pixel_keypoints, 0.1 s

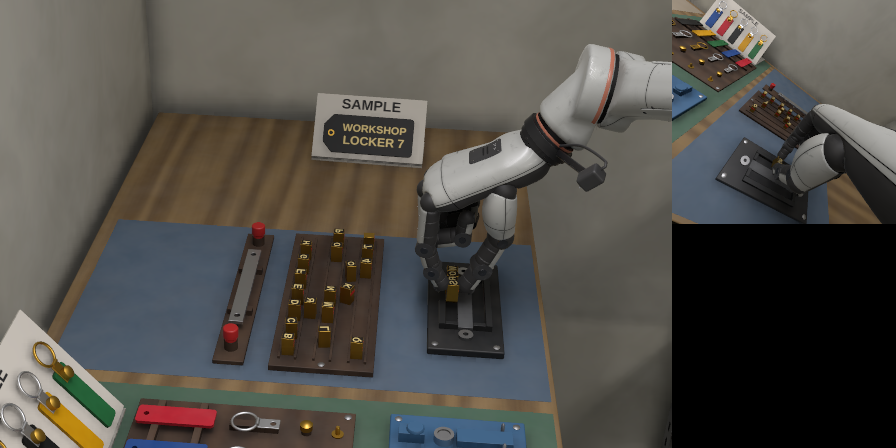R 142 65 1352, -8 86 51, -99 -12 5, 0, tips 21 51 176, 23 81 177, 9 62 91, -14 59 81, -31 58 73. Base. Camera 799, 3 -86 -51

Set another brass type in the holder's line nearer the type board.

R629451501626582500607578501t501510497i501492497m500501499r499502500l500500500 B500500500
